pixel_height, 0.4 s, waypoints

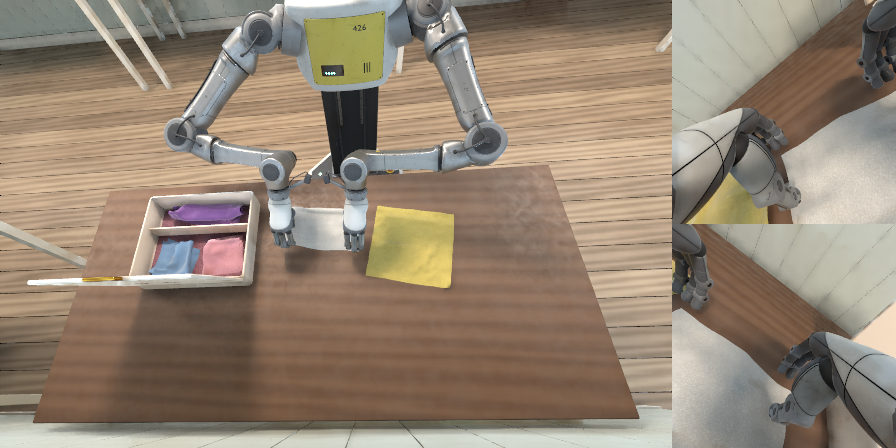R -227 960 444, 0 100 0, -7 0 -100, 46, tips 13 20 134, 25 82 135, 6 82 135, -11 81 132. L -33 959 433, 0 100 0, 5 0 100, 67, tips 12 -10 134, 25 -92 135, 6 -94 135, -11 -93 131. Base. Camera 999, -8 89 44, 100 9 0

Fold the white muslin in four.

R292236032501500500489t500506499i500496500m500497499r500497500 L352237036500499500487t501493500i500507500m500508500r500508500 B500500500
